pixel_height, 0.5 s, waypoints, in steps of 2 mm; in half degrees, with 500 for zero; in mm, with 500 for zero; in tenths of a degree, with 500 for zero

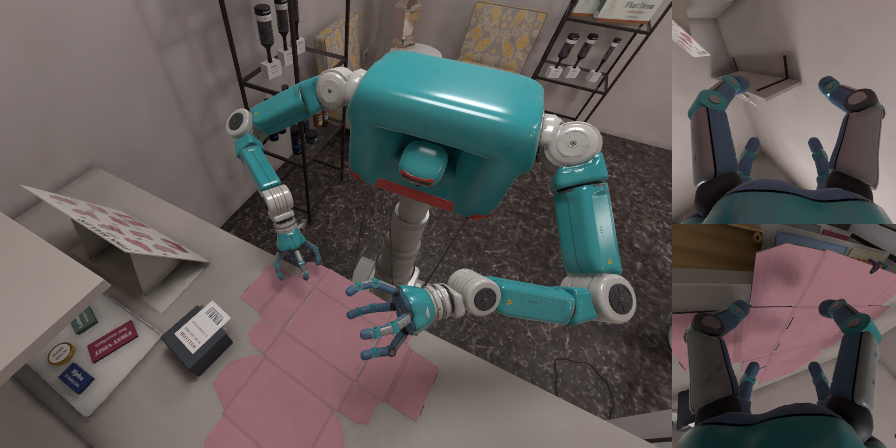R -96 782 450, 25 82 -51, 37 -57 -73, 96, tips 0 -54 123, 55 0 123, 0 55 123, -55 0 123. L 46 515 192, -96 3 -26, 23 61 -76, 95, tips 0 54 123, 54 0 124, 0 -54 124, -54 0 124. Base. Camera 1696, 1 79 62, 100 -1 0

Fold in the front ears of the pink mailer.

R299268457t500500500i500500500m500500500r500500500 L383341521565481454501t500500500i500500500m500500500r500500500 B500500500
